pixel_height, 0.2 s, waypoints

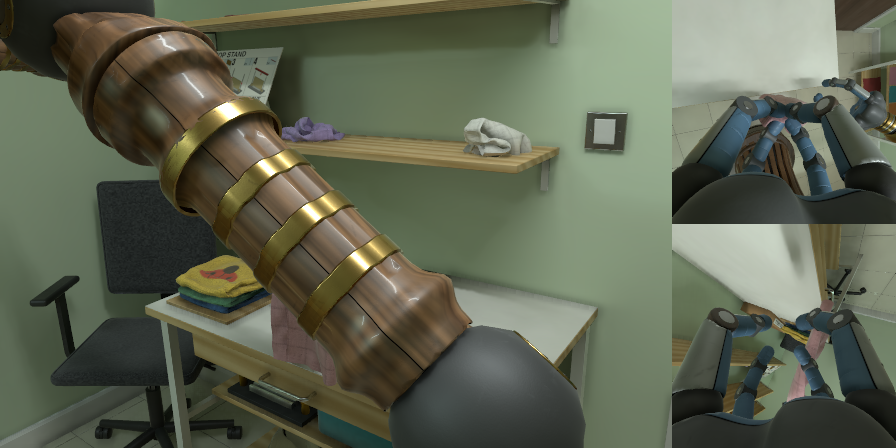R 59 474 921, -12 54 83, -98 -20 -1, 54, tips 0 -37 179, 36 0 179, 0 37 179, -37 0 179. L -109 311 1030, 52 85 10, 85 -52 1, 4, tips 0 12 175, 11 3 173, -2 -12 175, -12 0 175. Base. Camera 617, -1 28 96, 100 4 0

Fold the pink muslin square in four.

R380338138499496493499t500501500i499500500m500499500r501500500 L284244284502501495496t500486491i478497485m501524483r525501482 B501501500
